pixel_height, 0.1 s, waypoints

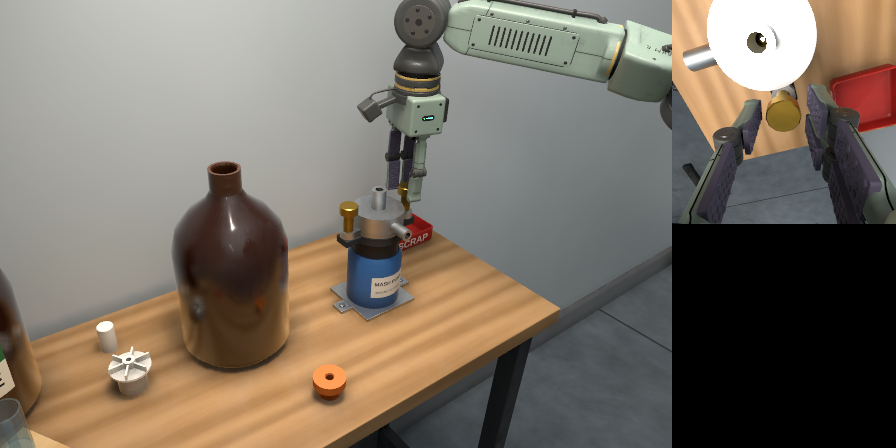R 120 393 796, 0 100 0, -34 0 94, 37. Base. Camera 584, 1 51 86, 100 -3 0

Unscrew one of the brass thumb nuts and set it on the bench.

R406182192500500500463 B500500500
